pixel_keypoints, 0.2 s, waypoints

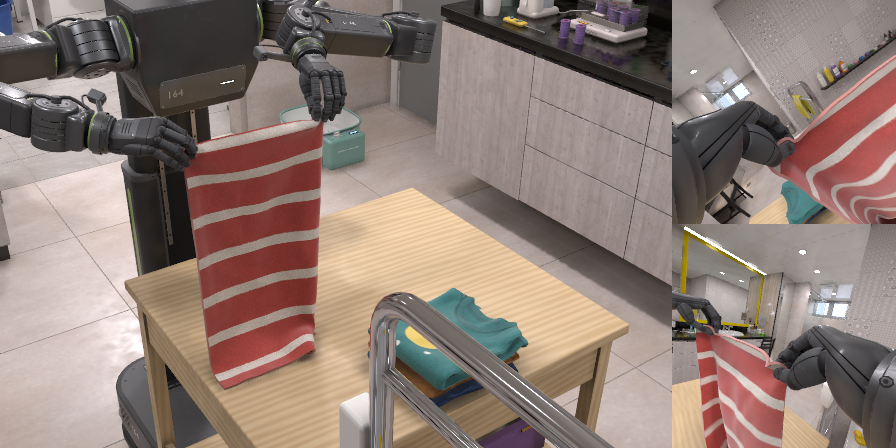R -233 -114 1338, 71 41 58, 69 -25 -68, 0, tips 13 36 103, 18 47 106, 4 49 105, -10 43 103, -24 45 92. L -31 -183 1452, 8 100 -4, -37 7 93, 0, tips 15 -37 102, 18 -48 105, 3 -48 105, -11 -43 102, -23 -46 92. Base. Camera 1776, -1 -87 -50

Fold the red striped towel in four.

R283312490346372490353366490t503516493i498488496m500497498r500500500l500502500 L475213491479320491483317491t500487494i498509497m500505498r500499500 B500500500
